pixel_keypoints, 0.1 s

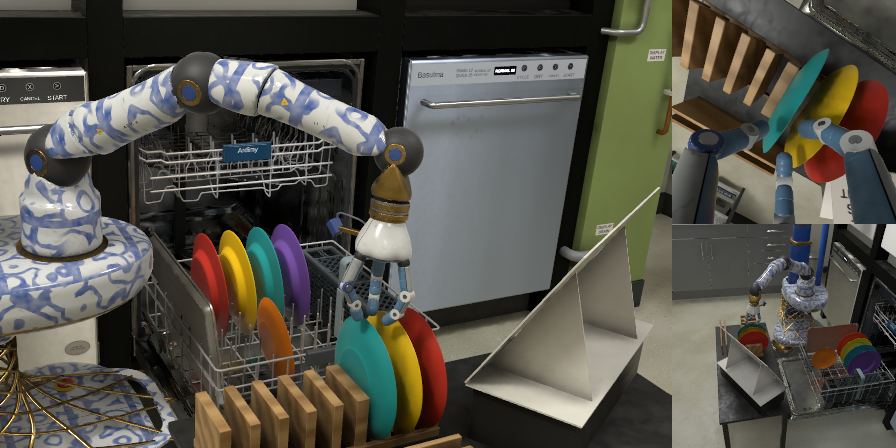R 57 136 1351, -14 97 21, 88 2 48, 34, tips 0 -26 147, 22 12 147, -22 13 146. Base. Camera 1264, 6 -93 -36

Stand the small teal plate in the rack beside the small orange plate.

R545534503521646505545644502t500505500i496498500m504497500 B500500500
